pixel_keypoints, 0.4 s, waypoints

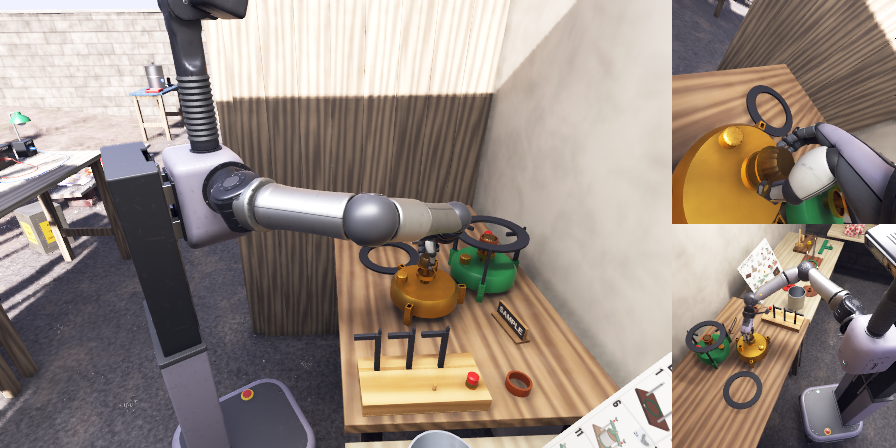R 243 96 978, 1 88 47, -9 -46 88, 45, tips 12 11 105, 20 68 105, 5 68 105, -8 34 54. Base. Camera 697, -1 -88 -48

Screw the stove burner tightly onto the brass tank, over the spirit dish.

R594492501602557516576546490t500499500i500500500m500500500r500500501 B500500500
